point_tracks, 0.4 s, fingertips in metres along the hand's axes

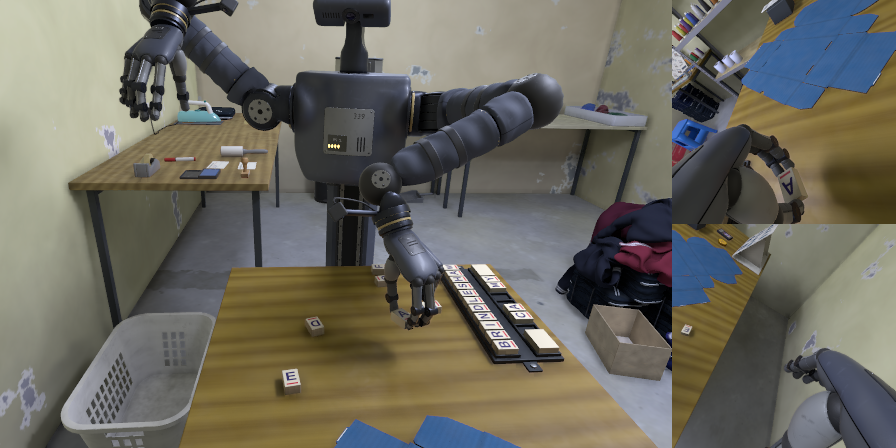R -287 -199 727, -3 93 38, -14 37 -92, 96, tips 15 -12 123, 21 106 124, 4 106 125, -13 107 122, -28 104 102. L 115 150 704, -3 93 37, -56 -32 76, 31, tips 15 -22 124, 24 -68 125, 7 -68 126, -10 -42 58, -22 -42 52. Base. Camera 465, 3 -93 -38
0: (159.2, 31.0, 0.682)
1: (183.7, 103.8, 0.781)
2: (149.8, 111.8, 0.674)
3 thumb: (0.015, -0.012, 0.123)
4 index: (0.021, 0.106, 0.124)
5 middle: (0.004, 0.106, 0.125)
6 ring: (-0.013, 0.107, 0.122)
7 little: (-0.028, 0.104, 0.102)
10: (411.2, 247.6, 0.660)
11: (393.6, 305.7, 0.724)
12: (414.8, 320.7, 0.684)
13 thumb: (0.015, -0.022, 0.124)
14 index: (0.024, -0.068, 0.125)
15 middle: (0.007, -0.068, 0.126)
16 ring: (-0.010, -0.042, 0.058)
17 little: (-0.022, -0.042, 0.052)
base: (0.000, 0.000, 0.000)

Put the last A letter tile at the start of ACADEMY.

0: (159.3, 30.9, 0.682)
1: (183.8, 103.8, 0.781)
2: (149.9, 111.7, 0.674)
10: (453.2, 245.8, 0.671)
11: (433.5, 306.1, 0.726)
12: (453.6, 314.2, 0.705)
13 thumb: (0.015, -0.029, 0.123)
14 index: (0.024, -0.064, 0.125)
15 middle: (0.007, -0.064, 0.125)
